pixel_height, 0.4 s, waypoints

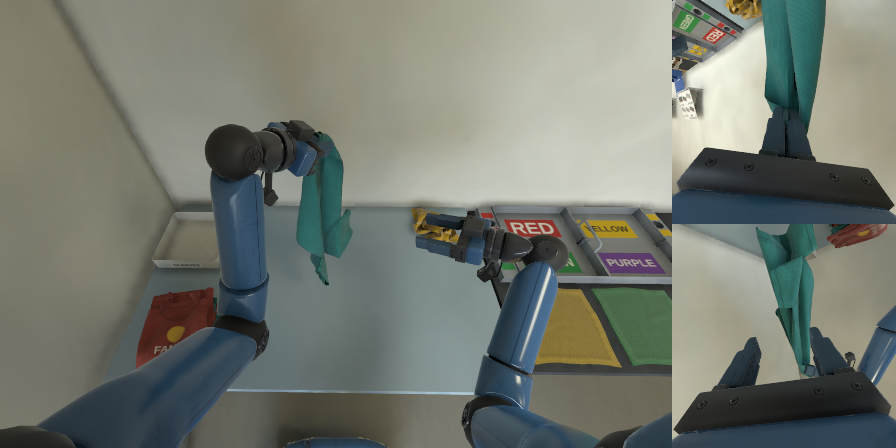R 204 538 433, -85 25 46, -47 0 -88, 66. L -25 366 507, 51 47 72, -73 -20 65, 7. Base. Head 0 50. Camera 963, 0 77 64, 100 0 0

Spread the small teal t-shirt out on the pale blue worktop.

R424237405500500501500 L319146600514515522499 B500500500 E500500
